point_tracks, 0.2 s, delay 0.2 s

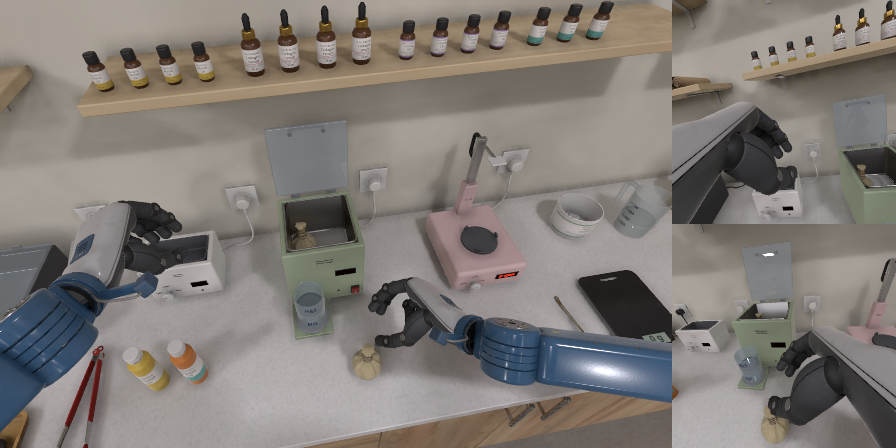R 96 209 773, -62 50 60, 0 -77 64, 49, tips 21 31 177, 34 102 178, 9 102 178, -14 57 94, -30 56 85. L -291 30 653, 27 10 96, 44 87 -22, 26, tips 21 -43 177, 30 -90 178, 6 -90 178, -18 -91 173, -39 -93 155. Camera 887, -3 -68 -74
0: (423.7, 300.9, 0.700)
1: (381.5, 337.7, 0.750)
2: (379.0, 306.9, 0.795)
3: (0.021, 0.031, 0.177)
4: (0.034, 0.102, 0.178)
5: (0.009, 0.102, 0.178)
6: (-0.014, 0.057, 0.094)
7: (-0.030, 0.056, 0.085)
10: (115.8, 234.9, 0.538)
11: (177.0, 251.1, 0.648)
12: (168.1, 228.2, 0.658)
13: (0.021, -0.043, 0.177)
14: (0.030, -0.090, 0.178)
15: (0.006, -0.090, 0.178)
16: (-0.018, -0.091, 0.173)
17: (-0.039, -0.093, 0.155)

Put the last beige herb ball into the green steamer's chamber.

0: (434.6, 325.3, 0.717)
1: (391.6, 361.5, 0.760)
2: (388.0, 330.2, 0.807)
6: (-0.014, 0.057, 0.093)
10: (115.9, 235.0, 0.538)
11: (177.1, 251.2, 0.648)
12: (168.1, 228.3, 0.658)
13: (0.021, -0.042, 0.177)
14: (0.030, -0.091, 0.178)
15: (0.006, -0.091, 0.178)
